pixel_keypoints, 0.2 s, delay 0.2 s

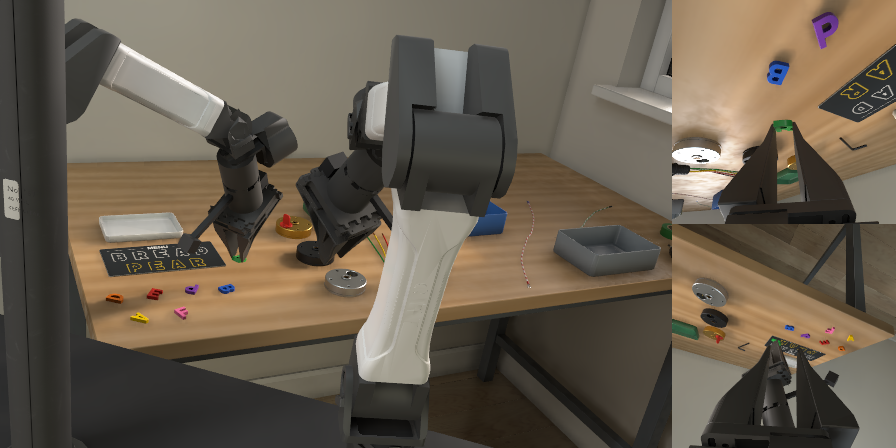R -3 41 988, -43 47 77, -74 30 -60, 26. L -161 49 1195, 3 62 78, -89 -35 31, 17. Camera 601, 13 -91 -40

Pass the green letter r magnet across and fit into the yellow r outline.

R529478517497527515473546514 L380461501393535494406547489
